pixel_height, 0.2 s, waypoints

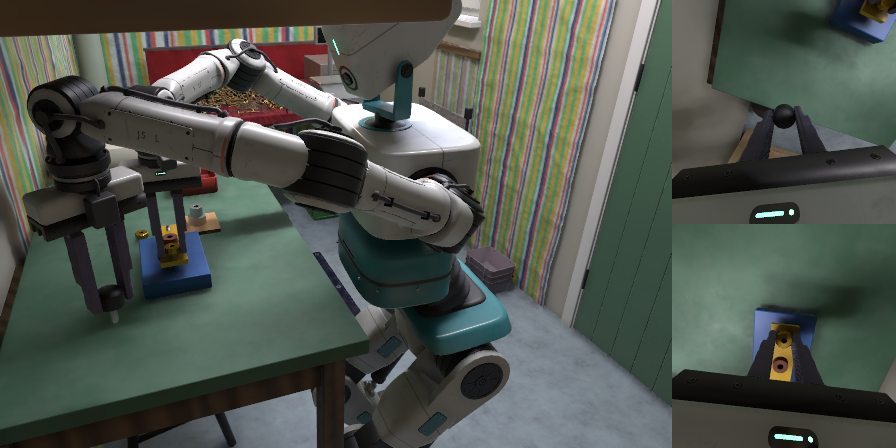R -294 478 836, 0 100 0, -94 0 -33, 26. L -303 416 592, 0 100 0, 65 0 76, 35. Base. Camera 561, 0 46 89, 100 -1 0

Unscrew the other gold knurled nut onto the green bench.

R171245084500443500489 L109294146500500500489 B500500500
